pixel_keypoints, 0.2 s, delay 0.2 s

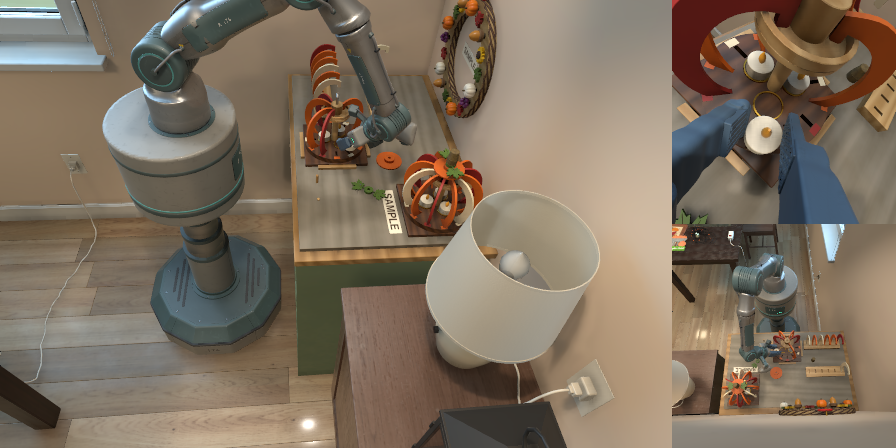R 52 -257 1302, -33 -2 94, 82 -50 28, 34. Base. Camera 1755, 6 -63 -77

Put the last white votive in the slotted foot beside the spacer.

R525355519507369521513363513 B500500500
